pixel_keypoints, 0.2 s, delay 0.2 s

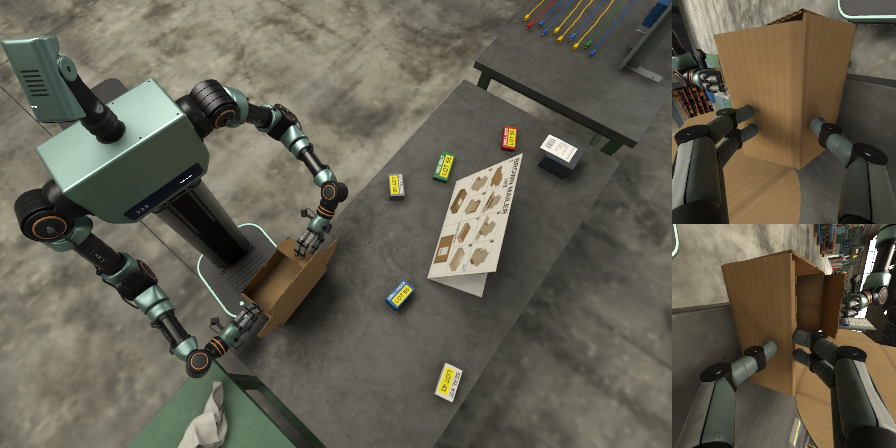R -262 292 1223, 60 -50 63, 19 -67 -71, 17, tips 0 -17 145, 12 17 146, -12 17 146. L -100 98 1275, -41 86 31, 48 -8 87, 60, tips 0 39 146, 12 -40 146, -12 -37 146. Base. Camera 2093, -6 -40 -91

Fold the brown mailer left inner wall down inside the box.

R393666503421632499421628509t500500500i500490497m500495499 L475511486476543505464557522t500500499i500503500m500500500 B500500500
